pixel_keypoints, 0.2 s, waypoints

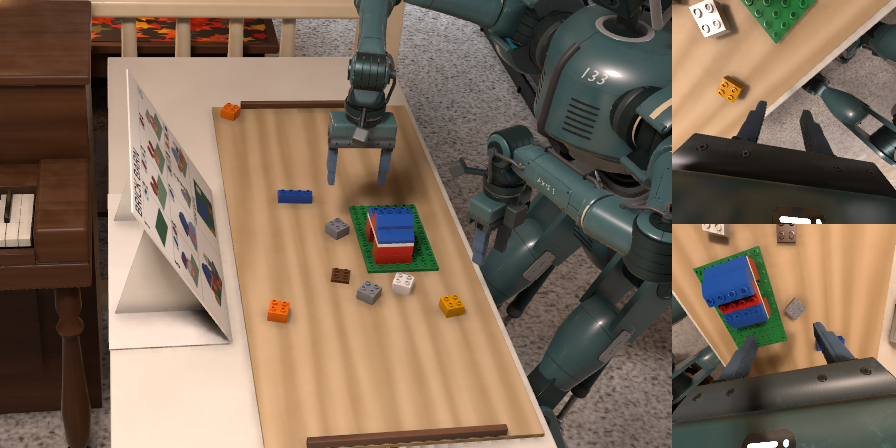R 36 -83 1916, -9 81 58, -99 0 -16, 79. L 261 45 1846, -8 80 59, 72 -37 59, 48. Base. Camera 1189, 9 -80 -59

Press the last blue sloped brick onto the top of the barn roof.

R500333521522420520465418521 L664452500 B500500500
